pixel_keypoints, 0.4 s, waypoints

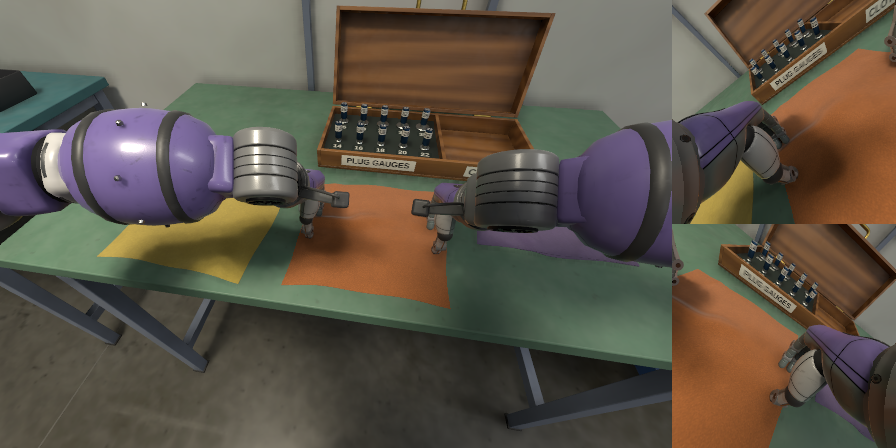R 175 18 483, 0 65 76, 16 -75 65, 37, tips 15 19 125, 21 70 126, 4 71 125, -12 72 122. L -43 -8 506, 0 65 76, -16 75 -64, 38, tips 14 -18 124, 21 -71 126, 4 -70 126, -13 -72 122. Base. Head 9 49. Camera 389, 0 -66 -75

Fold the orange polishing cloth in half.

R619437506598528518597502495t500509500i500489500m500492500r500491500 L471417505474507515478481495t500492500i500509500m500508500r500508500 B500500500
